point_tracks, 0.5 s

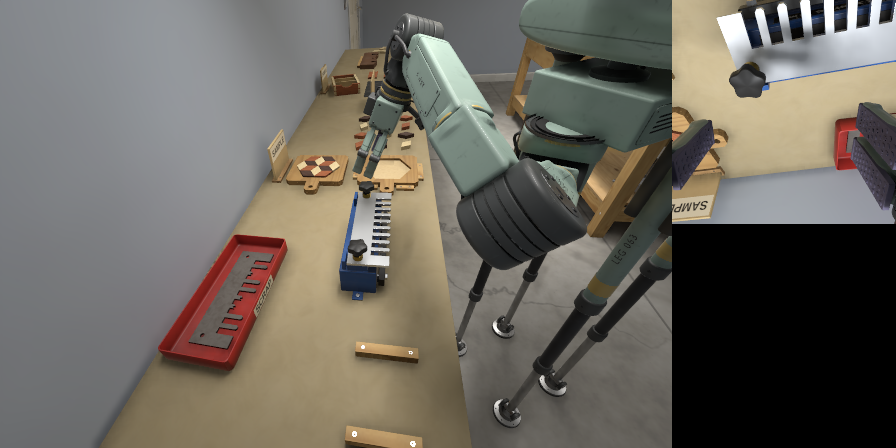R 78 -147 687, -24 67 70, -34 62 -71, 100. Base. Camera 565, -8 -76 -65
0: (388.3, 109.0, 0.603)
1: (375.6, 146.9, 0.730)
2: (361.7, 171.3, 0.645)
base: (0.000, 0.000, 0.000)

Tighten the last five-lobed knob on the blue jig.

0: (393.7, 103.1, 0.583)
1: (375.4, 142.3, 0.709)
2: (365.1, 167.6, 0.622)
